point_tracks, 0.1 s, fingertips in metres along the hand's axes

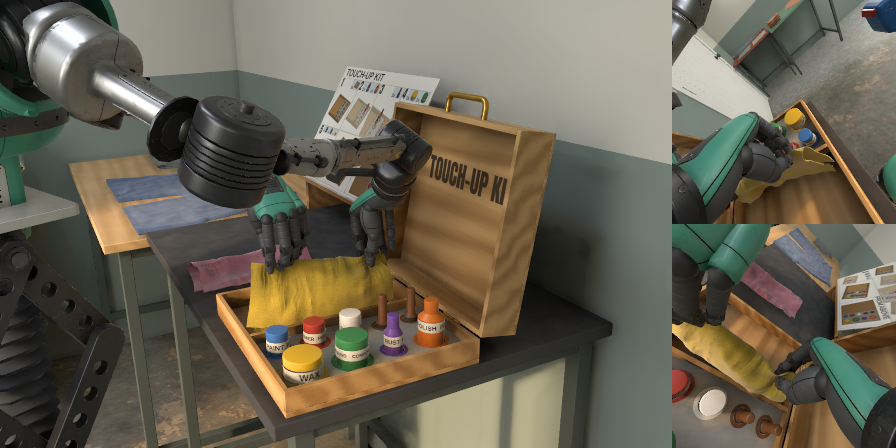R 55 57 1075, 6 96 26, -39 -22 90, 0, tips 16 43 123, 22 55 127, 8 53 126, -13 47 122, -27 49 109. L -99 60 1013, 7 96 26, -42 -21 88, 0, tips 15 -41 123, 21 -54 125, 3 -53 125, -13 -48 122, -27 -50 109. Base. Camera 509, -3 -95 -31
0: (365.1, 185.9, 1.044)
1: (371.4, 259.1, 1.066)
2: (366.1, 255.9, 1.084)
3 thumb: (0.016, 0.043, 0.123)
4 index: (0.022, 0.055, 0.127)
5 middle: (0.008, 0.053, 0.126)
6 ring: (-0.013, 0.047, 0.122)
7 little: (-0.027, 0.049, 0.109)
10: (263.8, 186.0, 0.982)
11: (268.9, 260.4, 1.022)
12: (273.3, 263.7, 1.004)
13 thumb: (0.015, -0.041, 0.123)
14 index: (0.021, -0.054, 0.125)
15 middle: (0.003, -0.053, 0.125)
16 ring: (-0.013, -0.048, 0.122)
17 little: (-0.027, -0.050, 0.109)
base: (0.000, 0.000, 0.000)

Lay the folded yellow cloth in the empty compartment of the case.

0: (362.3, 189.9, 1.057)
1: (369.2, 262.5, 1.077)
2: (364.0, 259.5, 1.095)
3 thumb: (0.020, 0.076, 0.104)
4 index: (0.019, 0.031, 0.115)
5 middle: (0.005, 0.040, 0.119)
6 ring: (-0.013, 0.048, 0.122)
7 little: (-0.027, 0.050, 0.109)
10: (260.8, 186.0, 1.000)
11: (266.4, 259.9, 1.036)
12: (270.6, 262.9, 1.019)
13 thumb: (0.020, -0.074, 0.104)
14 index: (0.019, -0.033, 0.115)
15 middle: (0.005, -0.042, 0.120)
